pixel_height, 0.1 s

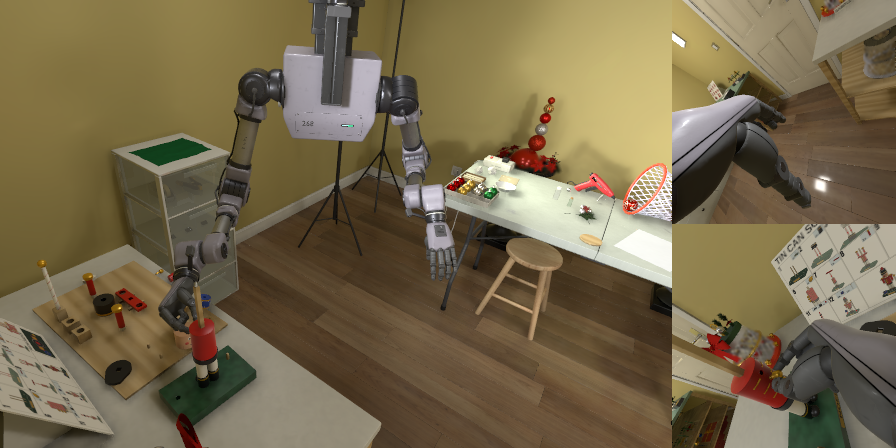R -290 722 689, 68 27 -68, -73 21 -65, 2, tips 15 33 124, 21 56 126, 5 45 63, -12 43 55, -28 41 51. L 363 746 1023, 12 99 -9, 0 9 100, 96, tips 15 12 123, 26 -105 124, 5 -106 125, -16 -106 122, -40 -102 103. Base. Camera 898, 4 51 86, 100 -7 0

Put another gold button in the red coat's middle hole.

R190327176500500500498t502508498i499493498m500500500r500500501l500500500 L432265152 B500500500
